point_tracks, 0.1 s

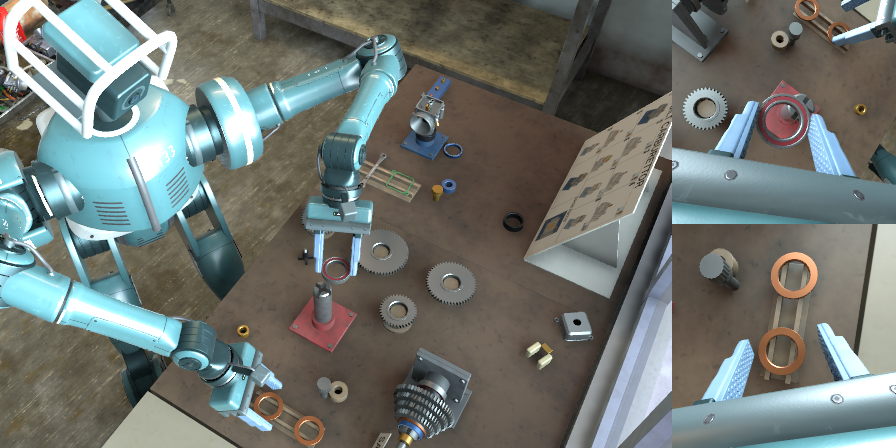R -117 313 1185, 50 60 63, -18 78 -60, 66. L 0 75 1211, -6 94 34, -99 -9 7, 51. Base. Camera 1172, 0 -61 -79
0: (226.8, 371.1, 1.110)
1: (273.7, 380.4, 1.211)
2: (261.8, 427.0, 1.159)
10: (339.3, 201.0, 1.170)
11: (315.4, 263.3, 1.214)
12: (355.2, 266.9, 1.209)
base: (0.000, 0.000, 0.000)

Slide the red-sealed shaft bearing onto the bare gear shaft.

10: (326.2, 212.4, 1.167)
11: (305.0, 274.7, 1.209)
12: (339.6, 278.0, 1.205)
